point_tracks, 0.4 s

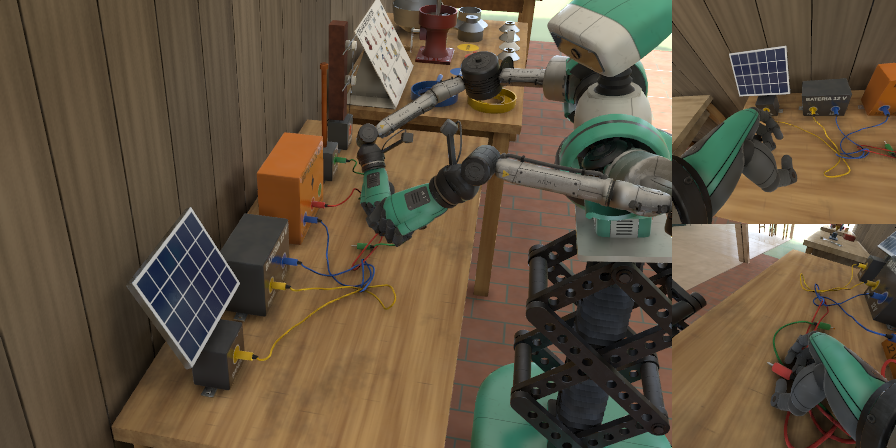R 147 -5 1867, 41 81 41, -22 53 -82, 15, tips 17 26 107, 17 68 108, 7 44 75, -10 40 66, -21 39 60. L 108 13 1352, -8 54 84, 98 -11 17, 15, tips 17 -26 107, 17 -68 107, 6 -43 74, -10 -40 66, -21 -39 60. Base. Camera 1807, 0 -85 -53
0: (376.0, 180.1, 1.818)
1: (396.0, 217.3, 1.881)
2: (393.9, 224.7, 1.853)
3: (0.017, 0.026, 0.107)
4: (0.017, 0.068, 0.108)
5: (0.007, 0.044, 0.075)
6: (-0.010, 0.040, 0.066)
7: (-0.021, 0.039, 0.060)
10: (406.4, 191.0, 1.252)
11: (405.2, 229.0, 1.355)
12: (386.2, 231.3, 1.349)
13: (0.017, -0.026, 0.107)
14: (0.017, -0.068, 0.107)
15: (0.006, -0.043, 0.074)
16: (-0.010, -0.040, 0.066)
17: (-0.021, -0.039, 0.060)
base: (0.000, 0.000, 0.000)

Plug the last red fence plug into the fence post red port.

0: (375.9, 179.9, 1.818)
1: (395.8, 218.0, 1.878)
2: (394.0, 223.8, 1.855)
3: (0.017, 0.029, 0.107)
4: (0.018, 0.060, 0.108)
6: (-0.010, 0.041, 0.065)
10: (406.4, 191.1, 1.252)
11: (405.1, 229.0, 1.355)
12: (386.2, 231.3, 1.349)
16: (-0.010, -0.041, 0.066)
17: (-0.022, -0.039, 0.060)
